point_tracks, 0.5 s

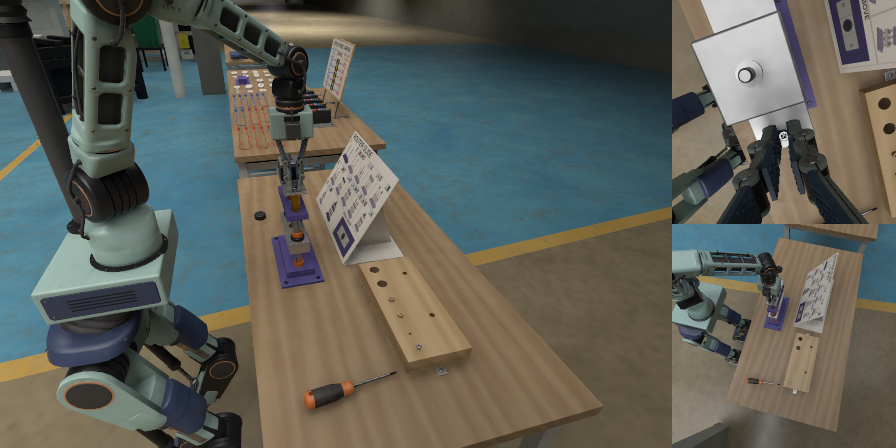R -104 -103 942, -1 84 54, 98 -10 18, 9. Base. Camera 699, 0 -85 -53
0: (290.7, 135.0, 0.878)
1: (287.4, 182.1, 0.939)
2: (299.2, 181.1, 0.945)
base: (0.000, 0.000, 0.000)

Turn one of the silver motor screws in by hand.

0: (290.9, 134.4, 0.878)
1: (291.4, 179.7, 0.949)
2: (295.8, 182.5, 0.935)
